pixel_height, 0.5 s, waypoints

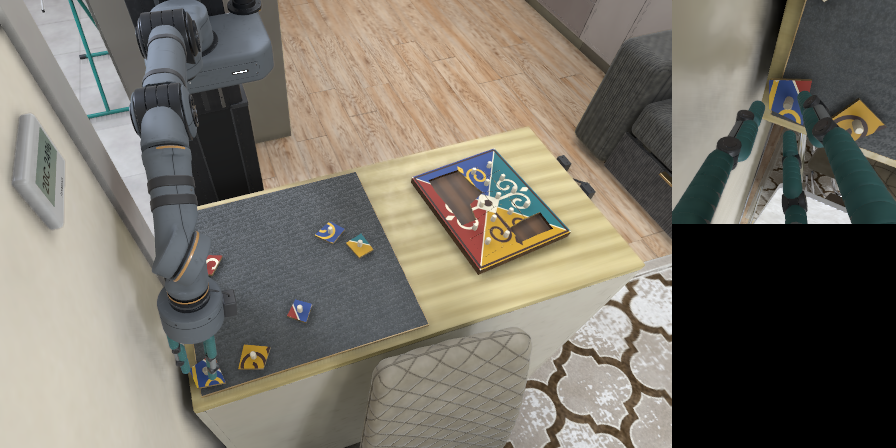R -251 856 305, -10 98 -19, 19 21 96, 44. Base. Camera 921, 0 81 59, 100 0 0

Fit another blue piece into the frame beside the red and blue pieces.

R204365046500500500482 B500500500
